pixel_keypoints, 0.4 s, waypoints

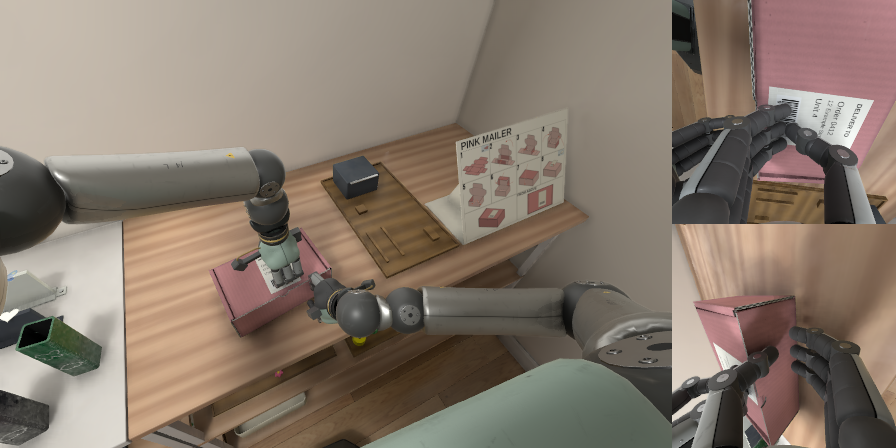R -45 165 726, -36 7 93, 40 91 8, 12, tips 0 -15 144, 23 15 147, 0 15 146, -23 15 147. L -120 119 710, 1 67 75, -53 -63 57, 0, tips 0 10 142, 23 -1 145, 0 -4 146, -23 -2 145. Base. Head -20 48. Camera 1572, 0 -67 -75

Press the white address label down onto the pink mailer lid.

R498613501477591500483613501t500495502i500499500m500500500r500500500 L440528499446570502451582496t500500501i500500500m500497501r500500501 B500500500
